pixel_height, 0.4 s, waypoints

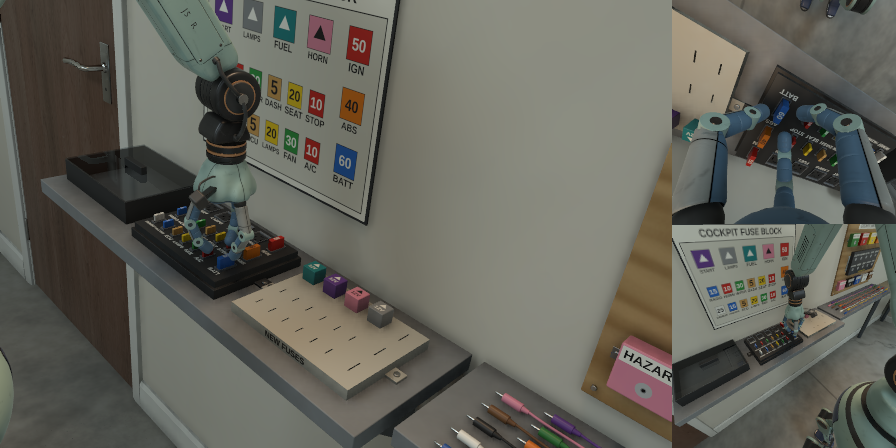R -130 481 864, 0 100 0, -70 0 71, 35, tips 0 -27 146, 21 13 146, -21 13 146. Base. Camera 552, 5 44 90, 99 -11 0

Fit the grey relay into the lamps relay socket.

R313263083500500500528t500487501i513507501m486507500 B500500500
